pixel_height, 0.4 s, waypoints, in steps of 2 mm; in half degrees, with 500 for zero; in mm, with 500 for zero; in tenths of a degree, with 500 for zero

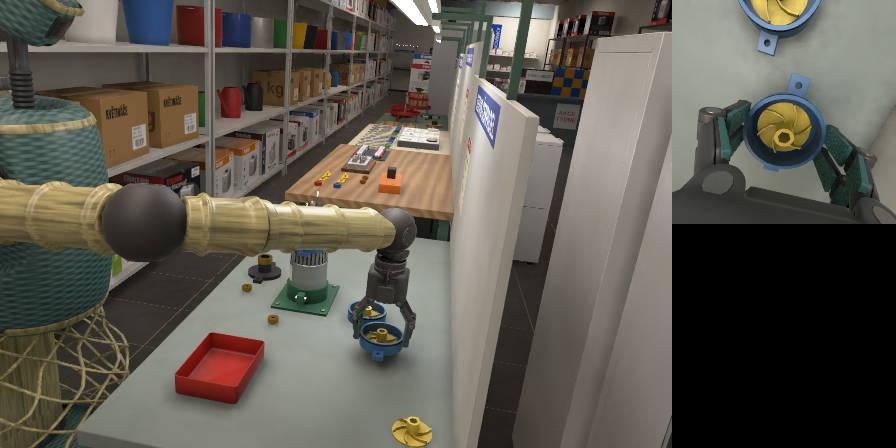R 137 567 985, 0 100 0, 98 0 -20, 89. Base. Camera 1359, 2 32 95, 100 -7 0

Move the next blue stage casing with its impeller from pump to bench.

R380344383500500499486
